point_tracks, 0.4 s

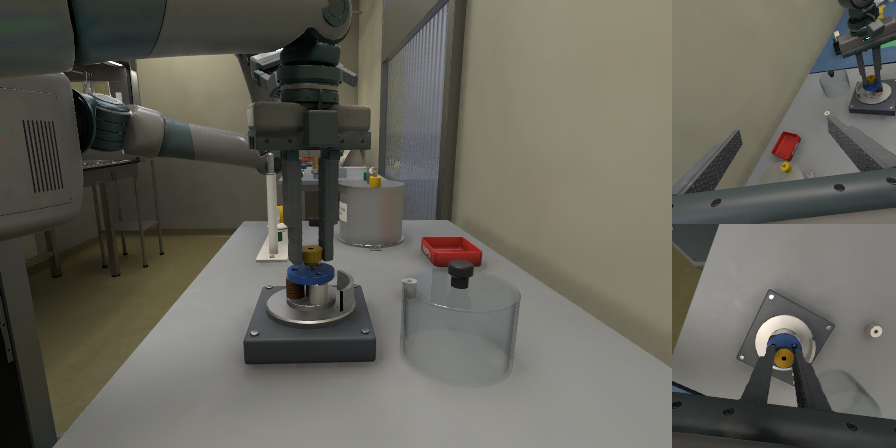R -30 32 462, -1 97 22, 93 -8 37, 26. L -19 -263 766, 68 56 -46, -73 49 -48, 128. Base. Camera 1088, 0 -97 -22
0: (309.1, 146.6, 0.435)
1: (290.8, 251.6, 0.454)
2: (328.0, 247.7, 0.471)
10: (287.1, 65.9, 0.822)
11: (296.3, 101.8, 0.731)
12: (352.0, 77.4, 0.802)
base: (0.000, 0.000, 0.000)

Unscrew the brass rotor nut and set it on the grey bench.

0: (305.9, 118.6, 0.428)
1: (297.9, 225.3, 0.453)
2: (314.9, 224.4, 0.458)
